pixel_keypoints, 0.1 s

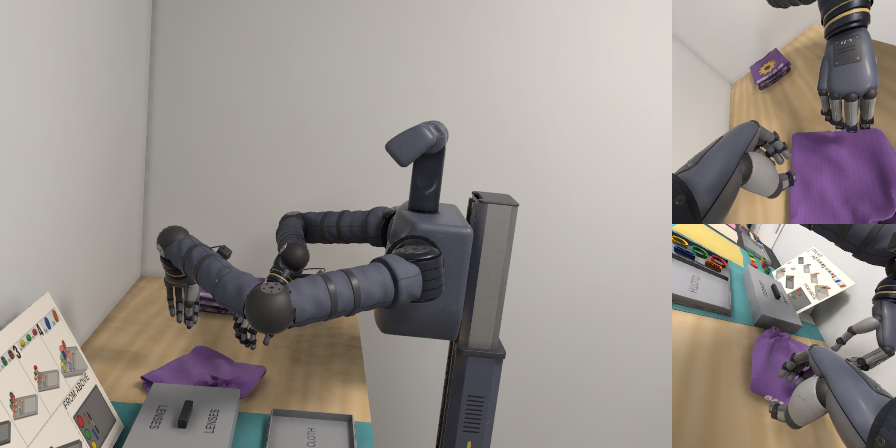R -178 272 1778, -16 98 12, -58 1 -82, 36, tips 15 21 124, 21 72 126, 4 73 125, -13 73 122, -28 75 110. L -327 216 1723, 0 99 15, 6 15 -99, 16, tips 15 -31 125, 21 -62 125, 4 -62 125, -12 -63 122, -27 -65 109. Base. Camera 1536, 9 -97 -21

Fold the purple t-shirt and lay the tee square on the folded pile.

R429609500431680501414686497t500500500i500500500l500500500 L354564500t500499500i500500500m500500500r500500500l500500500 B500500500
